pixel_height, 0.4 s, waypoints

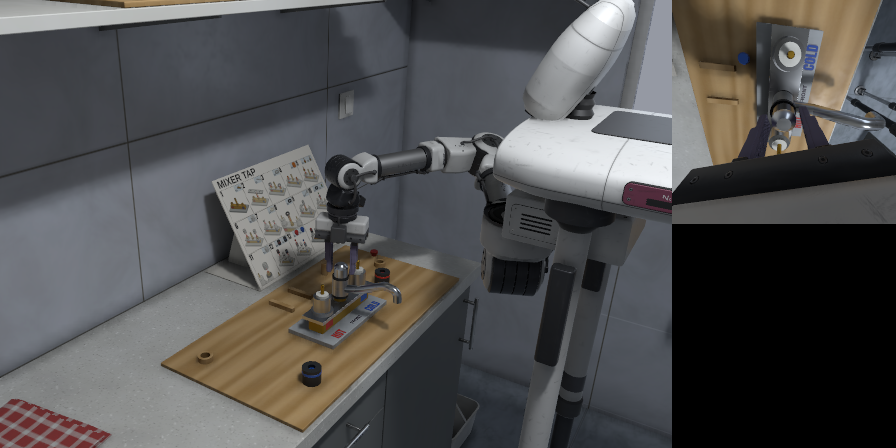R 29 656 1315, 0 100 -1, 97 -1 -23, 42. Base. Camera 801, 1 39 92, 100 -3 0

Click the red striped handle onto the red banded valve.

R354249162500500500511
